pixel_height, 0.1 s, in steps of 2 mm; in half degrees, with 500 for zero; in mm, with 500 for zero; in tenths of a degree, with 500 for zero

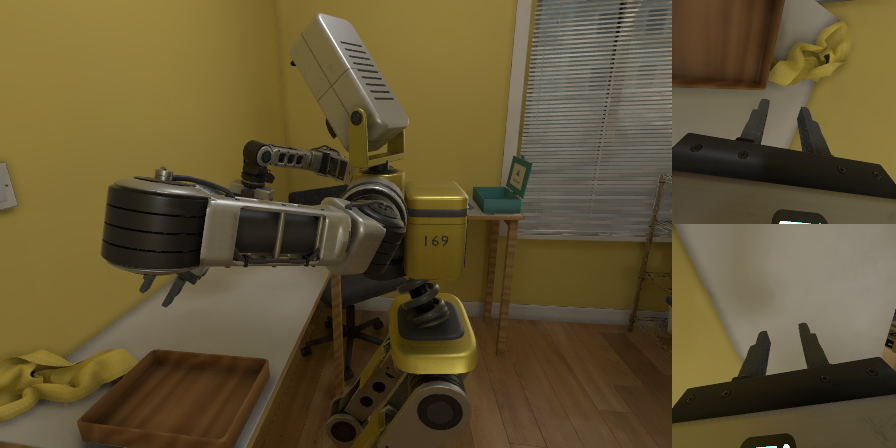R -265 300 1017, -26 97 3, 96 26 -13, 38. L -345 312 637, -57 82 7, -81 -58 10, 38. Base. Camera 1302, -1 29 96, 100 4 0

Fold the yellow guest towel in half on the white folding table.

R245225501 L143295488500493503500 B500500500
